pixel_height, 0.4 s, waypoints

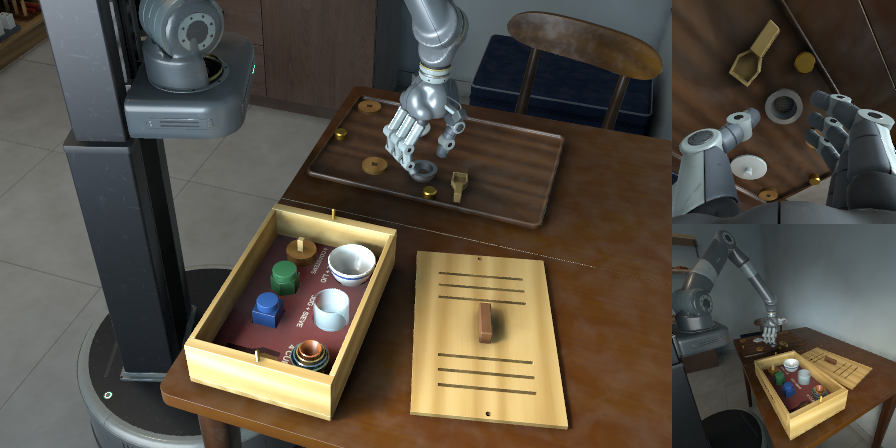R 187 874 1273, -3 100 -2, -89 -3 -45, 65, tips 0 -45 176, 30 43 178, 0 43 178, -30 42 178. Base. Camera 936, 0 64 77, 100 -1 0

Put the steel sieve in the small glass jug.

R422165030500500500502t500499500i500501500m500501500r500501500 B500500500
